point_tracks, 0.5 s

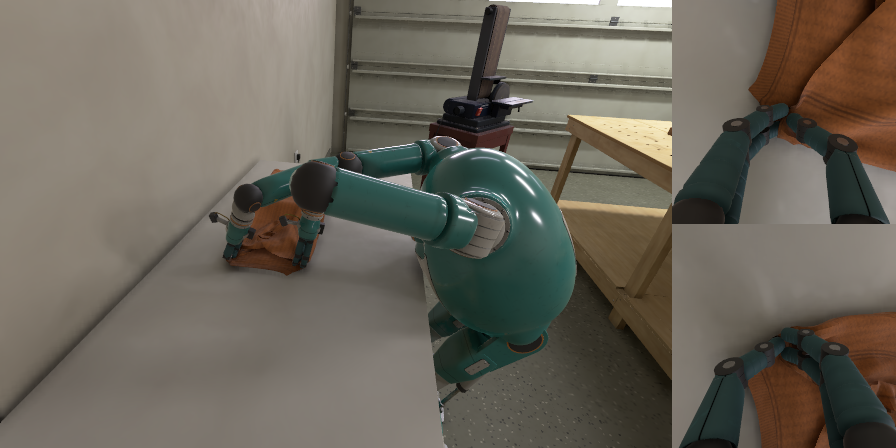R -312 88 1049, -39 65 65, 16 -65 75, 0, tips 0 -8 146, 12 5 147, -12 4 145. L -106 106 1032, -27 87 41, -6 -44 90, 0, tips 0 11 146, 12 -3 148, -12 -7 148. Base. Camera 622, 4 -87 -49
0: (237.6, 226.5, 0.971)
1: (227.5, 255.3, 1.042)
2: (230.1, 250.5, 1.057)
3: (0.000, -0.008, 0.146)
4: (0.012, 0.005, 0.147)
5: (-0.012, 0.004, 0.145)
10: (308.2, 223.6, 0.983)
11: (298.4, 258.0, 1.041)
12: (298.1, 261.7, 1.023)
13: (0.000, 0.011, 0.146)
14: (0.012, -0.003, 0.148)
15: (-0.012, -0.007, 0.148)
base: (0.000, 0.000, 0.000)

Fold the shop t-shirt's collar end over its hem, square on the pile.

0: (237.6, 227.1, 0.972)
1: (227.5, 256.0, 1.042)
2: (230.1, 251.2, 1.057)
3: (0.000, 0.021, 0.128)
4: (0.012, -0.020, 0.133)
5: (-0.012, -0.015, 0.134)
10: (308.0, 224.4, 0.985)
11: (298.4, 258.7, 1.043)
12: (298.1, 262.4, 1.025)
13: (0.000, -0.018, 0.129)
14: (0.012, 0.021, 0.134)
15: (-0.012, 0.017, 0.135)
